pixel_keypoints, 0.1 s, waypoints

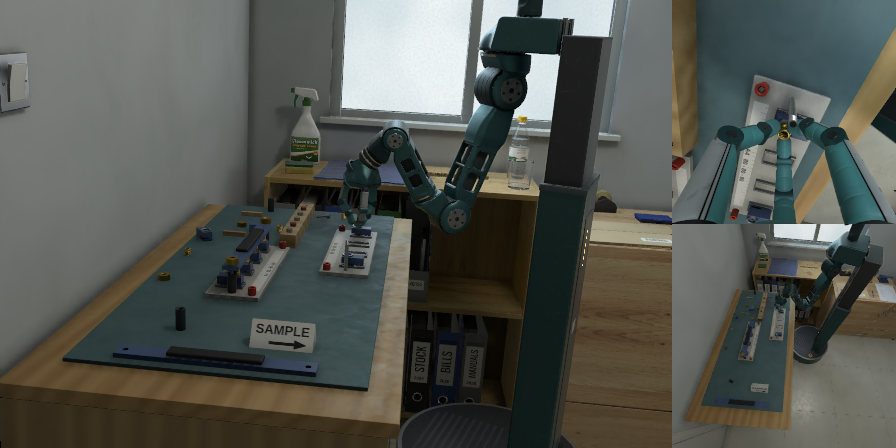R 56 -10 1864, -10 95 29, 93 19 -30, 12, tips 0 -14 152, 12 7 153, -13 8 152. Base. Camera 1409, 5 -96 -27

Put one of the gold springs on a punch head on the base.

R526424500514490500527494499t500498500i501501500m498501500 B500500500
